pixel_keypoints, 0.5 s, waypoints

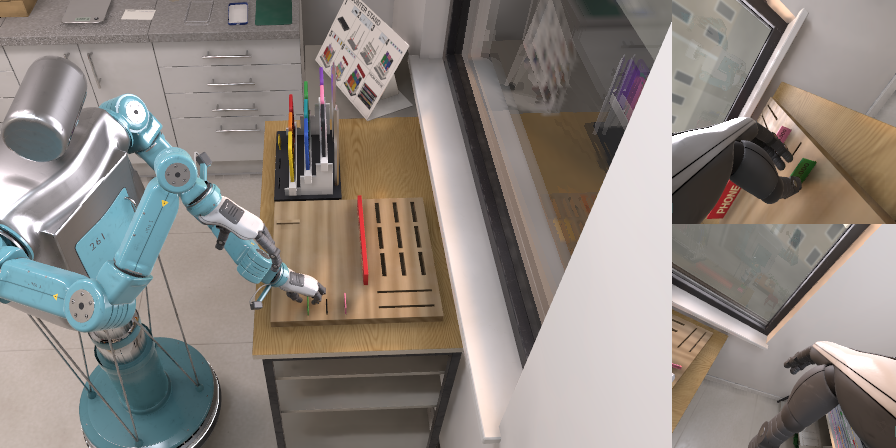R -166 55 1213, 1 67 75, 94 26 -24, 96, tips 15 -12 123, 21 106 124, 4 106 125. L -77 198 1697, 6 45 89, -100 1 6, 22, tips 15 -28 124, 21 -66 126, 4 -64 126. Base. Camera 1466, 0 -67 -75

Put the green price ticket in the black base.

R404477500 L464593510460618510479617509t500501500i500498500m500498500
